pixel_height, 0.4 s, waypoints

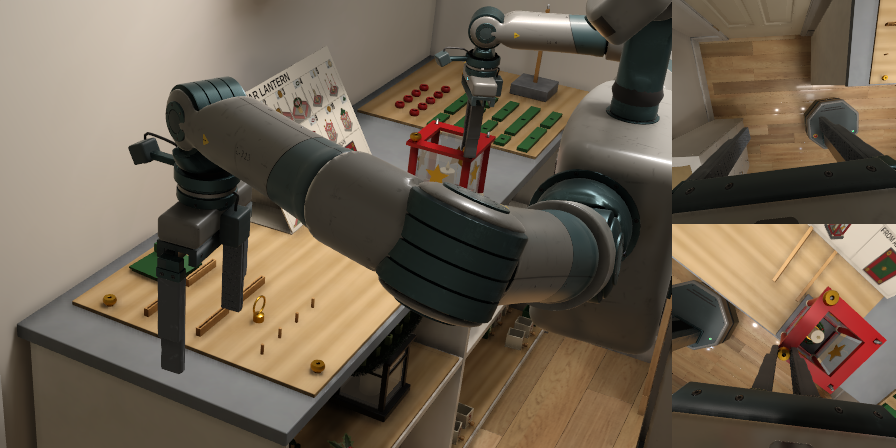R 344 873 2037, 0 100 0, -5 0 100, 22. L -96 676 1012, 0 100 0, 38 0 93, 128. Base. Camera 1068, 4 47 88, 100 -8 0

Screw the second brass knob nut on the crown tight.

R468147196500499500510 L203328391500500500500 B500500500
